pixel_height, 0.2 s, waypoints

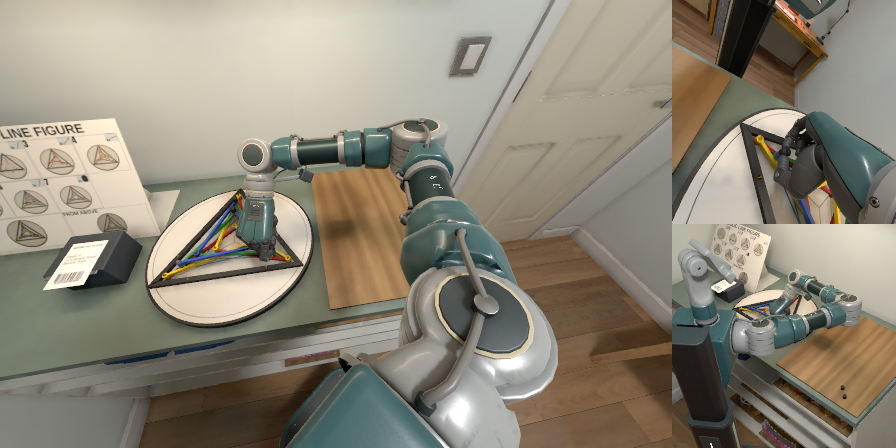R -159 472 294, -1 100 -5, -10 -5 -99, 3, tips 17 34 106, 19 59 108, 6 45 62, -10 43 56, -22 42 51. Base. Head -45 51. Camera 519, 0 78 63, 100 0 0

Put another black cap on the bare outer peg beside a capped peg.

R271250047500500500497t500501500i500497499m500499501r500500500l500500500 B500500500 E501500
